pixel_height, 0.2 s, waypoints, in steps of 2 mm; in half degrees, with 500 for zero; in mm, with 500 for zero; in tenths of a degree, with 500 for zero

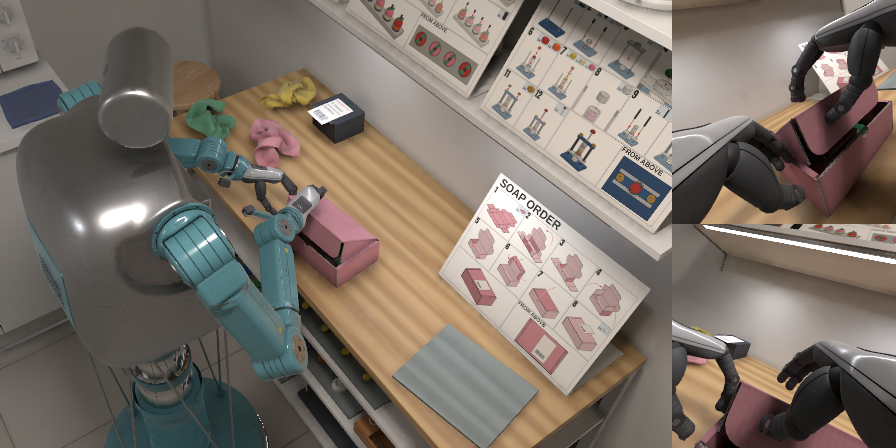R -48 1234 1259, 1 80 61, 66 -46 59, 47, tips 15 16 125, 21 78 125, 4 78 125. L -109 1293 1313, 36 88 -32, -90 24 -37, 31, tips 15 -24 125, 21 -70 126, 4 -70 125. Base. Camera 2170, 2 72 70, 100 -2 0

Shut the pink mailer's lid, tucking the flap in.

R305208464506501494485t498506500i500500500 L280209433499500503499t500500500i499504500m500500500 B500500500
